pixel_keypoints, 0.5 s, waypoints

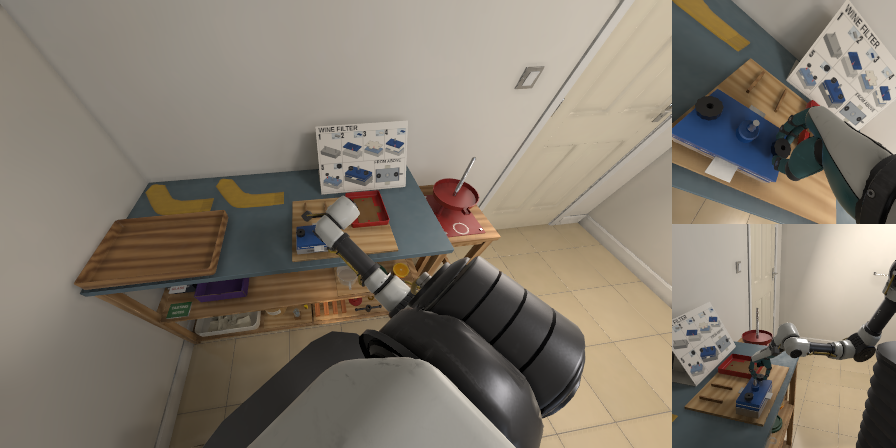R -7 16 828, -1 65 76, -10 -76 65, 23, tips 15 28 124, 24 66 125, 6 67 125, -10 43 56, -22 42 51. Base. Head -41 50. Camera 1539, 0 -64 -76

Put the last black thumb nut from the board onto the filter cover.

R497471501494508512501502491t502521493i498490497m500490496r500500500l501499501 B500500500
